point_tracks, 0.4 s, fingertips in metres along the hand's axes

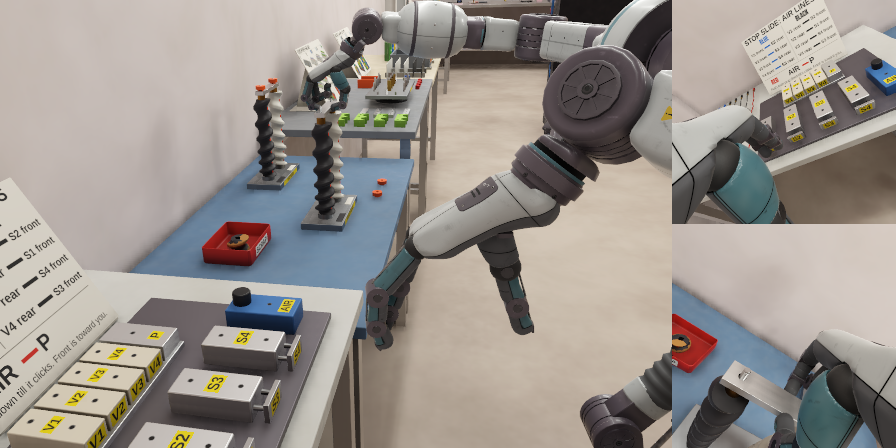R -27 -312 1603, 4 91 40, -97 -5 22, 11, tips 24 35 133, 26 78 135, 9 55 79. L 120 101 595, 4 92 40, 100 -3 -2, 119, tips 22 14 152, 30 -130 154, 6 -130 154. Base. Camera 664, -4 -92 -40
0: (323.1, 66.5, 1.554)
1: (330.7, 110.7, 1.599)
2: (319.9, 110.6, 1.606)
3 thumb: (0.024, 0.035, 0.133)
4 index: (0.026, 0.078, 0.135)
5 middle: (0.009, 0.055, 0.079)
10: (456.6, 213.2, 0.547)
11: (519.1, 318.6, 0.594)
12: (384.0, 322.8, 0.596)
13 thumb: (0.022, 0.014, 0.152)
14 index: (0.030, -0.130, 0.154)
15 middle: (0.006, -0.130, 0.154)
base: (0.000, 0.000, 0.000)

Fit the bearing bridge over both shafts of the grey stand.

0: (323.1, 68.3, 1.556)
1: (330.8, 112.4, 1.601)
2: (319.8, 112.3, 1.608)
3 thumb: (0.024, 0.034, 0.133)
4 index: (0.026, 0.079, 0.135)
10: (456.8, 213.2, 0.547)
11: (519.3, 318.6, 0.593)
12: (384.1, 322.8, 0.596)
